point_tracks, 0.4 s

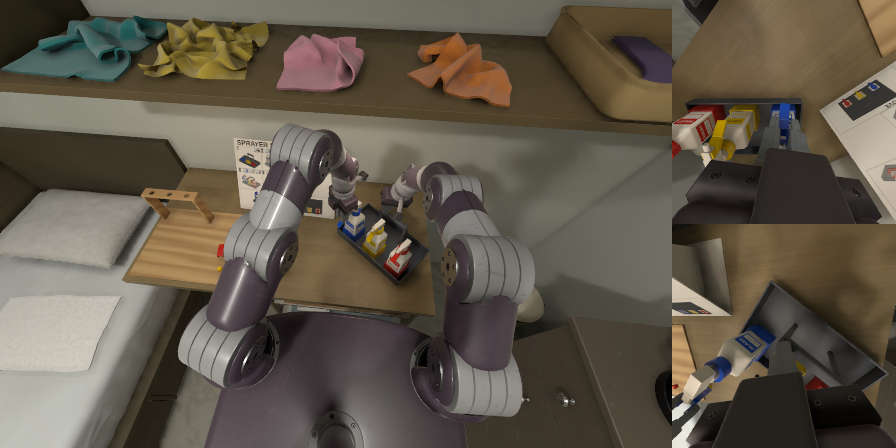R 181 -56 942, -21 35 91, 98 10 19, 0. L 22 -28 874, 0 55 83, -54 -70 46, 15. Base. Camera 916, 0 -55 -83
0: (398.4, 193.0, 0.832)
1: (381.6, 207.5, 0.940)
2: (386.7, 208.1, 0.944)
10: (342.3, 191.8, 0.774)
11: (338.5, 211.2, 0.883)
12: (344.2, 218.3, 0.866)
base: (0.000, 0.000, 0.000)

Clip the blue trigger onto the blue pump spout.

0: (397.6, 195.4, 0.841)
1: (380.8, 209.5, 0.949)
2: (386.0, 210.1, 0.953)
10: (344.0, 190.2, 0.780)
11: (341.2, 211.1, 0.885)
12: (344.5, 215.2, 0.875)
